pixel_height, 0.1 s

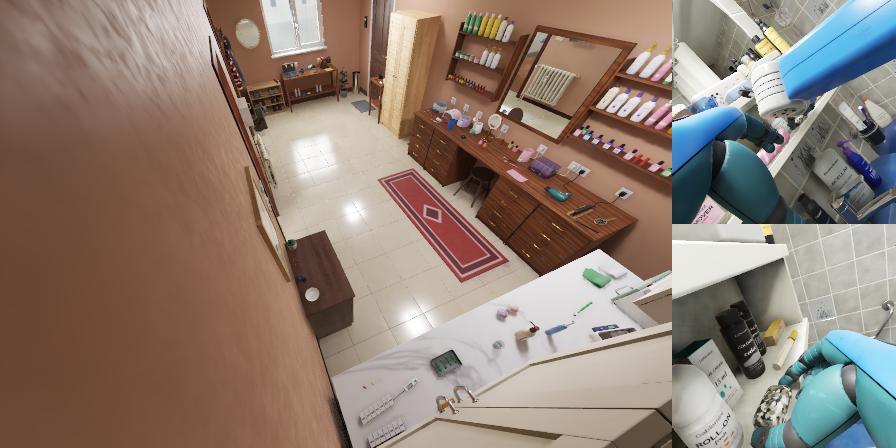R -1666 1294 634, 17 50 -85, -98 0 -20, 32, tips 15 14 124, 15 76 125, 6 44 75. L -1517 1286 899, -23 84 -49, 36 54 76, 96, tips 15 12 123, 21 -106 124, 4 -106 125. Base. Camera 1570, -5 77 63, 100 6 0

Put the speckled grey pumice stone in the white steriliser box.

R096282276500500500483t501515498i501486497m500500495 L139247285500500500500t500501500i500500499m500500500 B500500500
